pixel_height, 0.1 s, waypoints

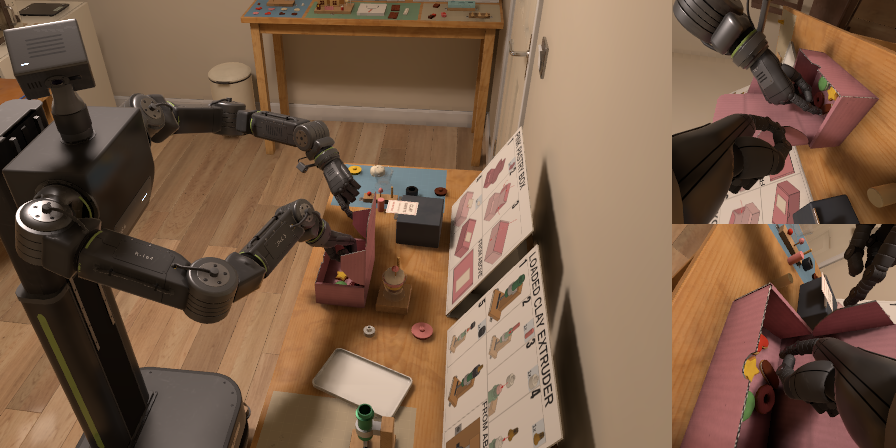R -17 978 1094, 27 90 -34, 68 7 73, 0, tips 27 66 79, 29 90 103, 5 34 54, -8 32 49, -18 32 46. L 14 897 1245, 65 76 -5, -2 7 100, 0, tips 28 -66 79, 24 -92 102, 4 -34 54, -8 -31 50, -18 -32 45. Base. Camera 1029, -2 61 79, 100 4 0

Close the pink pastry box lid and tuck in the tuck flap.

R339263080499499500500t501500500i496502499m500500500r500500500l500500500 L352193158500500500500i500500500m500500500r500500501l500500500 B500499500
